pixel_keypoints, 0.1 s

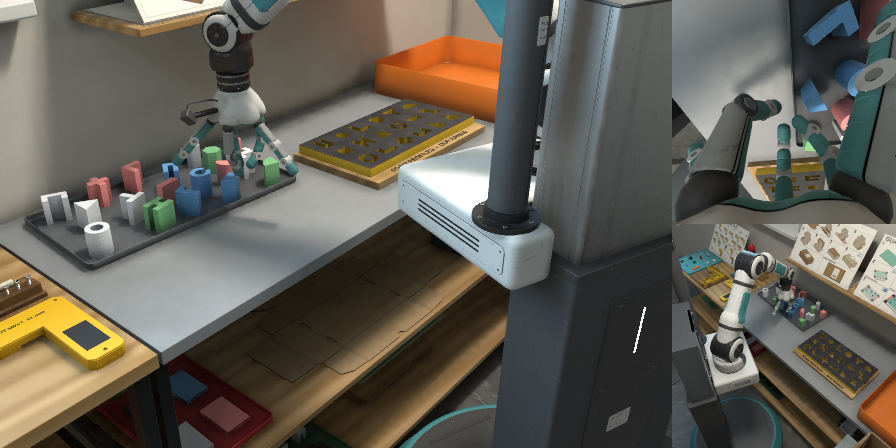R -178 -113 1318, 3 88 48, 24 -47 85, 21, tips 0 -19 147, 113 -36 129, 11 15 147, -11 15 147, -113 -36 129. Base. Camera 1410, -2 -88 -48

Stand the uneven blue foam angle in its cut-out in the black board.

R371330491371428491384414493t500500500i500500500m501500500r499500500l500500500 B500500500
